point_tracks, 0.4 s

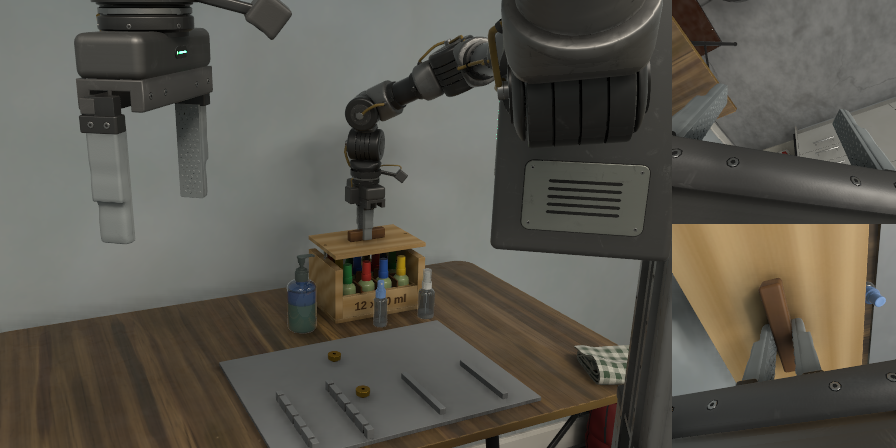R 66 21 1688, 0 96 29, 41 27 -87, 18. L -129 -17 532, 0 96 29, -23 28 -93, 110. Base. Camera 1441, 0 -96 -29
0: (364.5, 181.6, 1.653)
1: (360.1, 229.7, 1.704)
2: (367.2, 234.2, 1.672)
10: (146.1, 30.4, 0.497)
11: (112.4, 225.7, 0.472)
12: (194.7, 179.7, 0.592)
base: (0.000, 0.000, 0.000)

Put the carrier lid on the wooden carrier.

0: (364.0, 186.2, 1.655)
1: (361.3, 235.2, 1.699)
2: (365.1, 237.6, 1.682)
10: (145.9, 30.7, 0.496)
11: (112.1, 226.2, 0.471)
12: (194.5, 180.0, 0.592)
